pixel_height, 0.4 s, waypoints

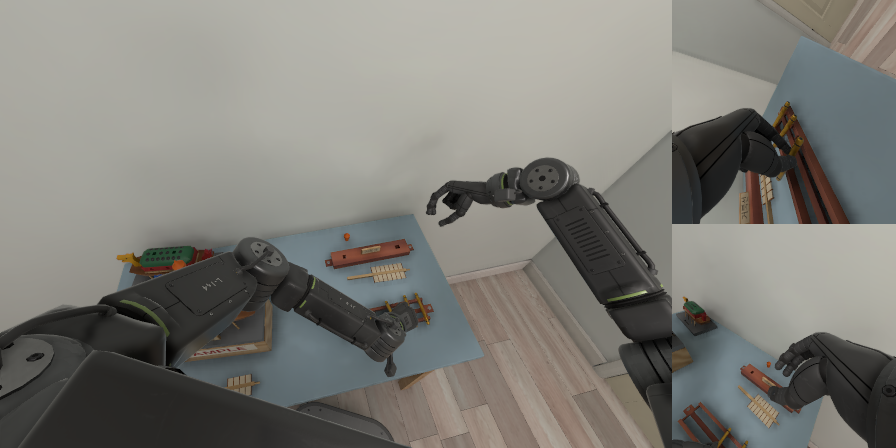R 220 462 380, -45 87 -21, -42 0 91, 22, tips 13 22 104, 20 57 106, 5 57 105, -8 33 56, -18 33 50. L 161 748 251, -15 91 39, -94 -1 -34, 0, tips 12 -31 105, 13 -48 105, 5 -37 58, -8 -33 52, -18 -33 47. Base. Head 15 52. Camera 788, 0 79 61, 100 0 0

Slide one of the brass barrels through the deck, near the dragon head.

R437215326500500500499t500500500i500501500m500500500r500500500l500500500 L396317056501499501500t501495499i501504499m500500499r500500499l500499499 B500500500
